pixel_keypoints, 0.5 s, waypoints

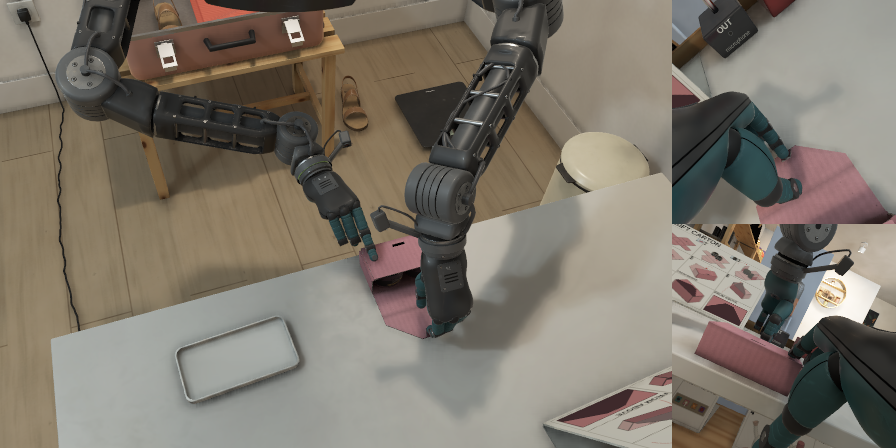R 44 37 1067, 39 88 27, 24 19 -95, 68, tips 15 -9 124, 15 105 124, 6 44 74, -10 40 66. L 139 139 977, -8 44 89, -29 -87 40, 15, tips 15 -26 125, 15 -69 126, 6 -44 74, -10 -40 66. Base. Camera 1723, 1 -61 -80

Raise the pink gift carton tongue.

R497440506518528503531544517t500500500i499487503m500499499r500500500 L608597498586624498593652500t500500500i500502499m500500500r500500499 B500500500
